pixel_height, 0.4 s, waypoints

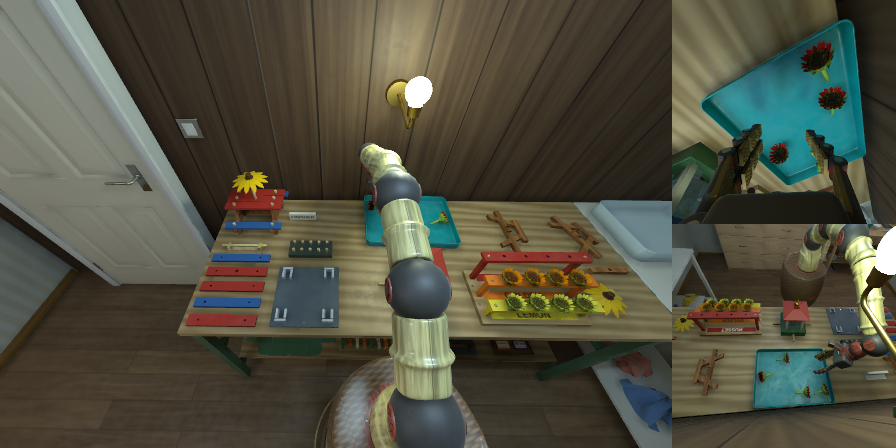R 232 792 819, 38 92 -6, 43 -12 89, 70. Base. Camera 927, 0 75 67, 100 0 0

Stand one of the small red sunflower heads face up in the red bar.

R370199116497453484500 B500500500
